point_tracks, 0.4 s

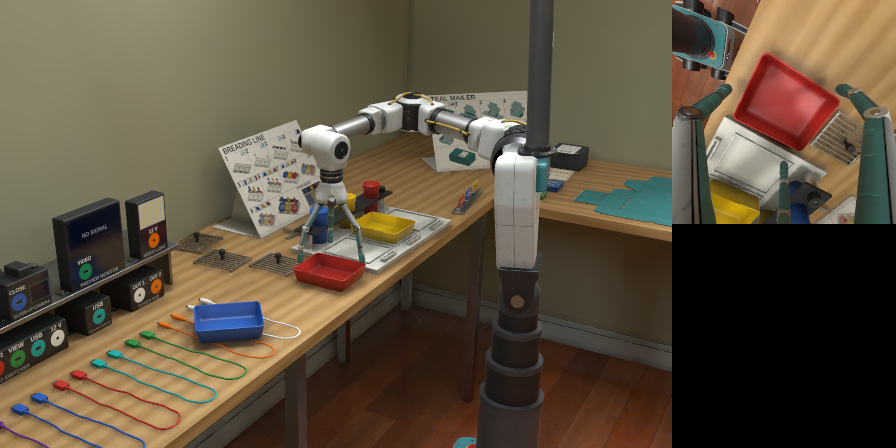R -13 76 2238, -1 93 35, -88 -18 45, 172, tips 0 -93 200, 80 46 200, -80 46 199. Base. Camera 1794, 0 -93 -35
0: (330.3, 209.3, 2.196)
1: (362.0, 258.4, 2.195)
2: (299.4, 244.7, 2.281)
3: (0.000, -0.093, 0.200)
4: (0.080, 0.046, 0.200)
5: (-0.080, 0.046, 0.199)
base: (0.000, 0.000, 0.000)

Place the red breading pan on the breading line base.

0: (330.5, 214.2, 2.197)
1: (361.9, 263.4, 2.196)
2: (299.8, 249.4, 2.283)
